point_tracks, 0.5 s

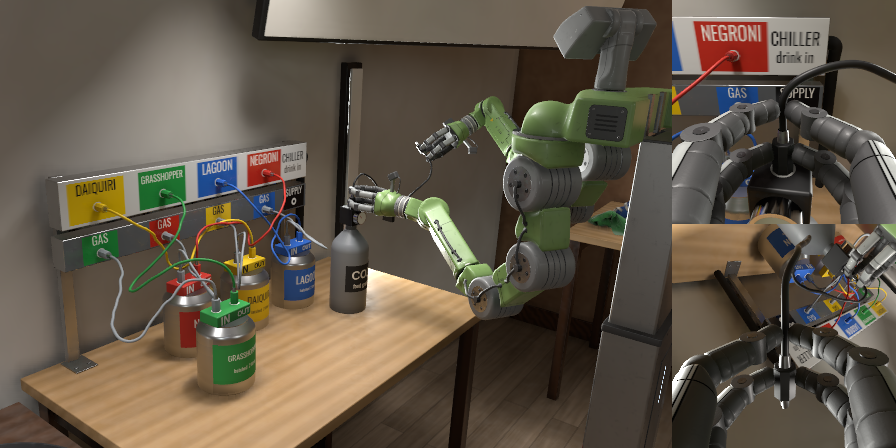R 287 -224 1975, -82 55 -13, -4 -28 -96, 3, tips 18 -8 147, 18 11 147, -18 14 145, -18 -14 146. L 53 -82 1767, -79 -23 56, 60 -19 77, 2, tips 19 7 147, 18 -11 147, -18 -13 146, -18 13 145. Base. Camera 767, 4 -96 -28
0: (456.2, 131.9, 1.990)
1: (425.5, 153.5, 1.985)
2: (426.2, 150.8, 1.964)
3: (0.018, -0.008, 0.147)
4: (0.018, 0.011, 0.147)
5: (-0.018, 0.014, 0.145)
6: (-0.018, -0.014, 0.146)
10: (389.5, 202.9, 1.699)
11: (356.0, 193.4, 1.776)
12: (351.5, 194.6, 1.759)
13: (0.019, 0.007, 0.147)
14: (0.018, -0.011, 0.147)
15: (-0.018, -0.013, 0.146)
16: (-0.018, 0.013, 0.145)
base: (0.000, 0.000, 0.000)

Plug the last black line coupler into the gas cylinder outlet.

0: (455.7, 131.9, 1.991)
1: (425.1, 153.5, 1.985)
2: (425.7, 151.0, 1.966)
3: (0.018, 0.010, 0.138)
4: (0.018, -0.015, 0.133)
5: (-0.018, -0.007, 0.136)
6: (-0.018, 0.008, 0.135)
10: (388.8, 211.5, 1.706)
11: (355.1, 203.3, 1.783)
12: (351.0, 204.4, 1.767)
13: (0.019, -0.032, 0.117)
14: (0.018, 0.042, 0.101)
15: (-0.018, 0.035, 0.106)
16: (-0.018, -0.035, 0.107)
